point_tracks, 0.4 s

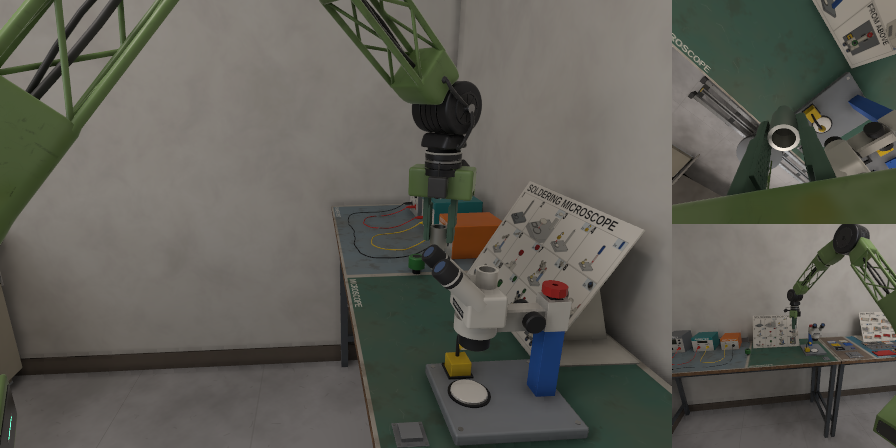R 192 31 820, 2 95 30, 91 11 -39, 31. Base. Camera 498, -2 -96 -29
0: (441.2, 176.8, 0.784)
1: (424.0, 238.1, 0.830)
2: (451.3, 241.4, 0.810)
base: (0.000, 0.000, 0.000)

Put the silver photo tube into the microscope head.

0: (471.8, 157.9, 0.669)
1: (453.8, 230.6, 0.713)
2: (478.3, 233.6, 0.697)
